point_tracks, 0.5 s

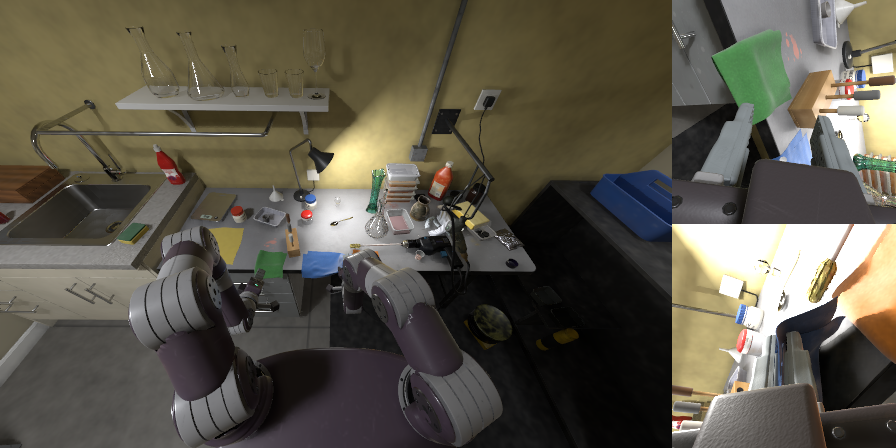R 49 146 970, -5 -61 79, 55 64 53, 7. L -293 205 840, -8 -31 95, 47 -85 -24, 51. Base. Head 0 48. Camera 1691, 1 -67 -74
0: (349.0, 279.3, 0.875)
1: (344.6, 255.1, 0.963)
2: (347.9, 258.5, 0.977)
10: (247.9, 297.7, 0.727)
11: (260.7, 270.0, 0.832)
12: (253.4, 284.9, 0.849)
base: (0.000, 0.000, 0.000)
head: (-0.002, 0.838)

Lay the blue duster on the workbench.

0: (342.6, 277.1, 0.865)
1: (338.1, 253.3, 0.954)
2: (343.2, 255.8, 0.965)
